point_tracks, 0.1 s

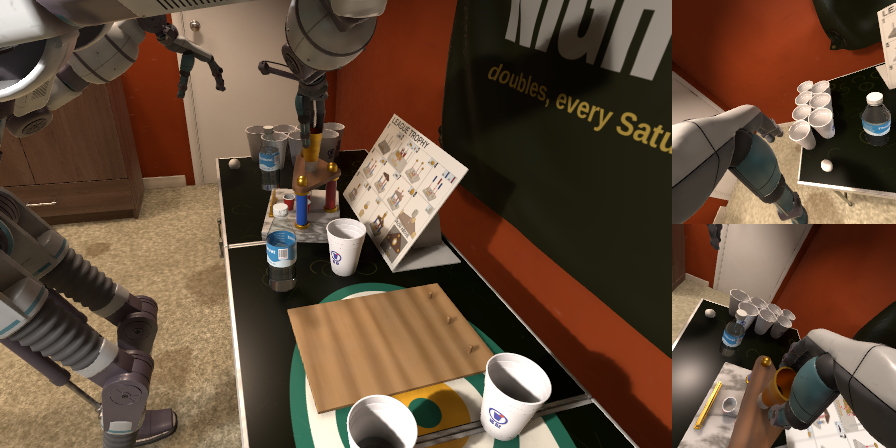R -67 -234 1090, -4 85 53, 20 -51 84, 61, tips 22 17 153, 33 99 155, 9 99 155. L -432 -433 1333, -3 84 54, -69 37 -62, 119, tips 21 14 152, 30 -130 154, 6 -130 154. Base. Camera 624, 5 -85 -52
0: (309.7, 87.4, 1.027)
1: (305.6, 139.3, 1.056)
2: (313.2, 129.1, 1.124)
3: (0.022, 0.017, 0.153)
4: (0.033, 0.099, 0.155)
5: (0.009, 0.099, 0.155)
10: (195.0, 48.4, 1.268)
11: (180.6, 92.0, 1.290)
12: (219.2, 84.8, 1.376)
13: (0.021, 0.014, 0.152)
14: (0.030, -0.130, 0.154)
15: (0.006, -0.130, 0.154)
base: (0.000, 0.000, 0.000)

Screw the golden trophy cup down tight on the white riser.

0: (310.4, 86.7, 1.026)
1: (308.6, 138.9, 1.055)
2: (310.9, 128.2, 1.124)
10: (195.0, 48.2, 1.268)
11: (180.6, 91.9, 1.289)
12: (219.2, 84.6, 1.376)
